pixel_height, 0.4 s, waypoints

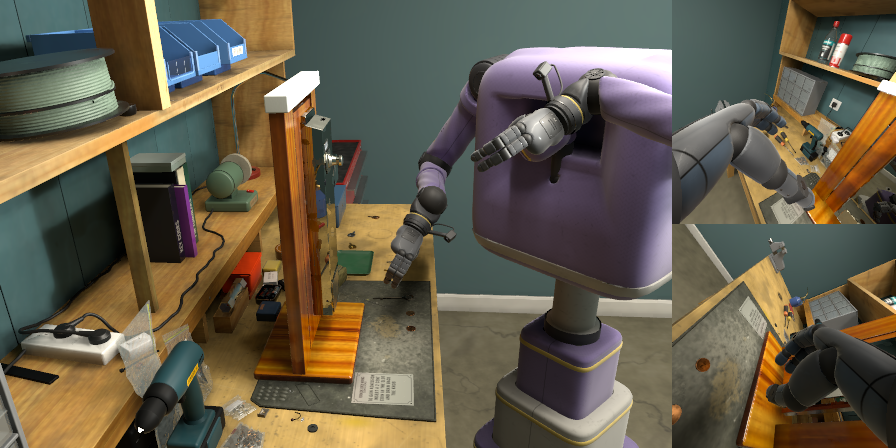R 106 592 1105, -46 89 -5, -31 -21 -93, 28, tips 17 19 105, 26 62 107, 7 62 107. L 237 245 872, -76 58 30, 39 4 92, 83, tips 17 11 104, 26 -92 107, 7 -92 107. Camera 718, -2 38 92, 100 5 0

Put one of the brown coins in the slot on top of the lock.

R395289098497540461501t500500500i500500500m500500500 L487152473500500500500
